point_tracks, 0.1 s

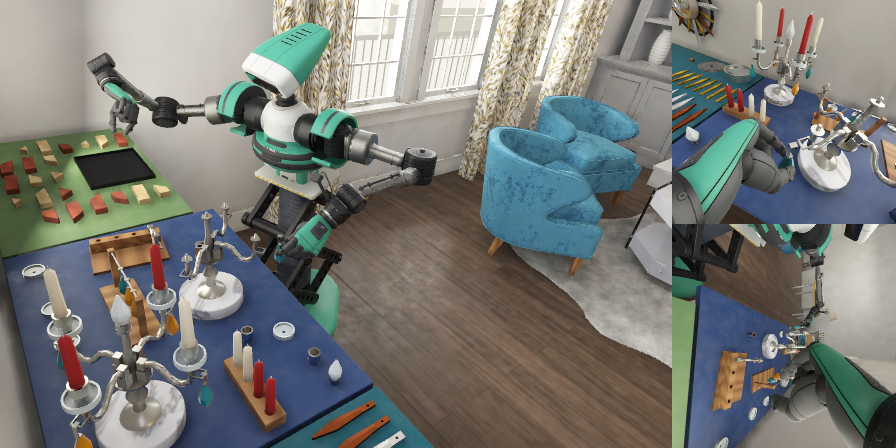R -665 -292 1446, -17 98 -14, 98 15 -11, 14, tips 15 26 124, 15 67 126, 6 43 74, -10 41 66, -21 39 59. L -140 64 1200, -73 42 54, 27 -55 79, 5, tips 15 -33 124, 15 -61 125, 7 -45 63, -10 -42 56, -22 -42 51. Base. Camera 891, 9 -85 -52
0: (128.5, 92.0, 1.463)
1: (114.6, 127.7, 1.448)
2: (124.7, 129.1, 1.444)
3: (0.015, 0.026, 0.124)
4: (0.015, 0.067, 0.126)
5: (0.006, 0.043, 0.074)
6: (-0.010, 0.041, 0.066)
7: (-0.021, 0.039, 0.059)
10: (313.4, 228.8, 1.136)
11: (282.1, 245.3, 1.210)
12: (278.6, 251.0, 1.190)
13: (0.015, -0.033, 0.124)
14: (0.015, -0.061, 0.125)
15: (0.007, -0.045, 0.063)
16: (-0.010, -0.042, 0.056)
17: (-0.022, -0.042, 0.051)
base: (0.000, 0.000, 0.000)

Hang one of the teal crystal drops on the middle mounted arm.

0: (128.4, 92.2, 1.463)
1: (114.4, 127.9, 1.448)
2: (124.5, 129.3, 1.444)
3: (0.014, 0.026, 0.124)
4: (0.015, 0.066, 0.126)
5: (0.006, 0.044, 0.074)
10: (307.5, 239.6, 1.134)
11: (276.3, 257.2, 1.205)
12: (273.3, 261.7, 1.189)
13: (0.018, -0.052, 0.117)
14: (0.018, -0.043, 0.118)
15: (0.007, -0.044, 0.063)
17: (-0.021, -0.041, 0.052)
